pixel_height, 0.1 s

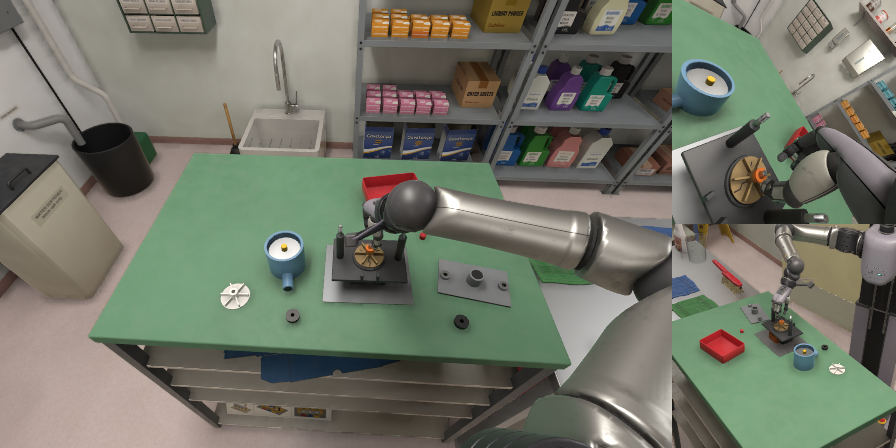R 69 491 409, 0 100 0, -22 0 97, 17, tips 13 19 105, 13 60 106, 5 37 62, -8 34 55. Base. Head -22 48. Camera 619, 0 74 67, 100 0 0

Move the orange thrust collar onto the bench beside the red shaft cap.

R370236125500500500501t500500500i500500500m500500500r500500499 B500500500
